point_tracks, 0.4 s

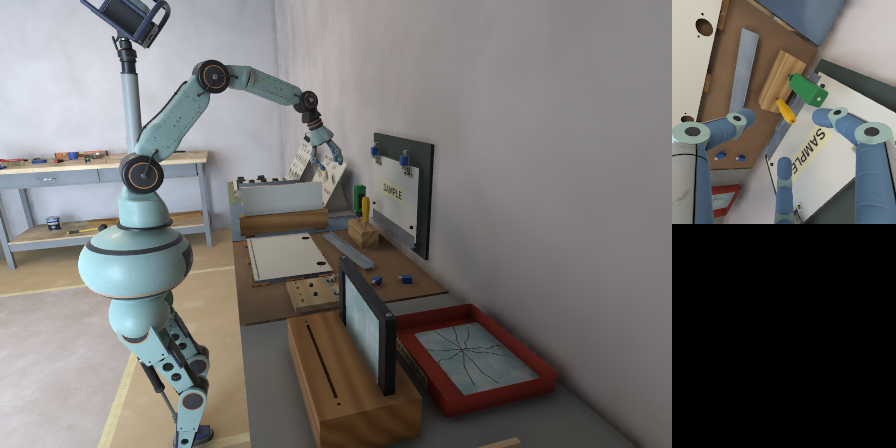R -13 -241 1563, 40 84 37, 89 -45 6, 68, tips 0 -41 146, 36 21 146, -36 22 146. Base. Camera 1374, -2 -95 -30
0: (319.0, 133.8, 1.519)
1: (321.8, 166.8, 1.560)
2: (341.6, 156.9, 1.565)
3: (0.000, -0.041, 0.146)
4: (0.036, 0.021, 0.146)
5: (-0.036, 0.022, 0.146)
base: (0.000, 0.000, 0.000)

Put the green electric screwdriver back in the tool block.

done
